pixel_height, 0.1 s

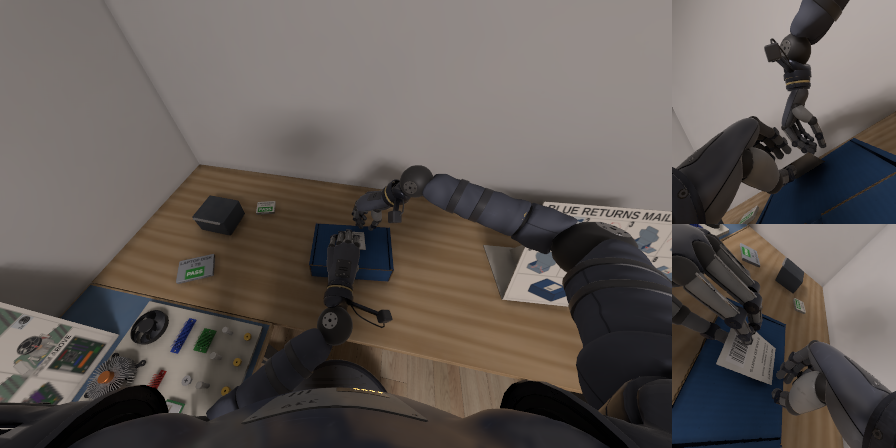R 93 548 419, 5 100 -2, -91 5 41, 14, tips 15 32 125, 21 62 125, 4 62 125, -12 61 122, -28 64 109. L 44 522 332, 11 59 80, -9 81 -58, 18, tips 15 -30 124, 21 -63 125, 4 -63 125, -12 -64 122, -27 -66 109. Base. Head -1 52. Camera 664, 0 79 61, 100 0 0

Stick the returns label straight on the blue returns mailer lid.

R367224117500500500501t500501500i500500500m499500500r500500500l500500500 L351243142499500501500t500500500i500500500m500500500r500500500l500500500 B500500500
